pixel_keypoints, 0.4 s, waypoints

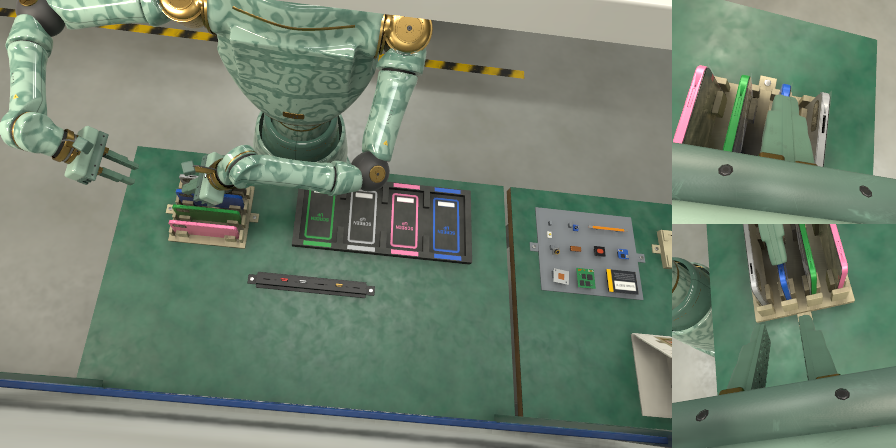R -467 -116 1055, 65 32 70, -8 93 -35, 28. L -351 -83 1105, -76 18 63, 8 -93 36, 0. Base. Camera 1131, 8 -34 -94

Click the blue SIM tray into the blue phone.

R240390500297410500292438500 L382430500354440504352455502 B500500500
